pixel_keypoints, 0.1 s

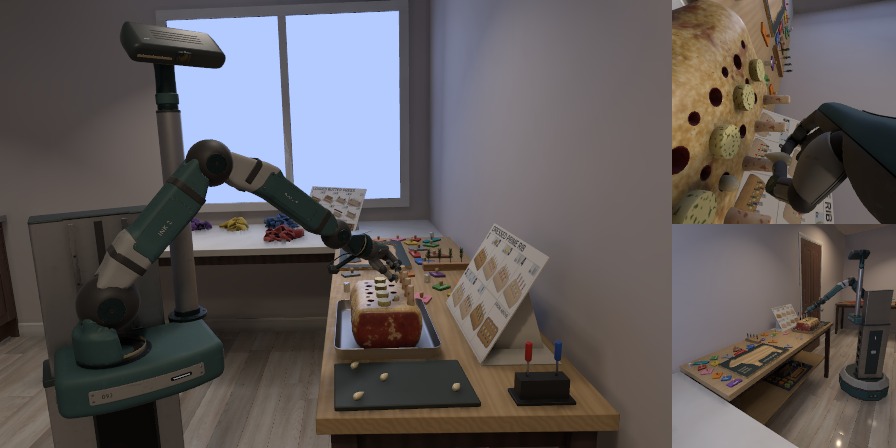R 173 144 1296, 70 72 0, 34 -33 88, 3, tips 18 33 107, 18 58 108, 6 44 67. Base. Camera 559, -3 -98 -19

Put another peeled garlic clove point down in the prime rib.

R527539521559583523560579518t500502499i500496499m500500500 B500500500
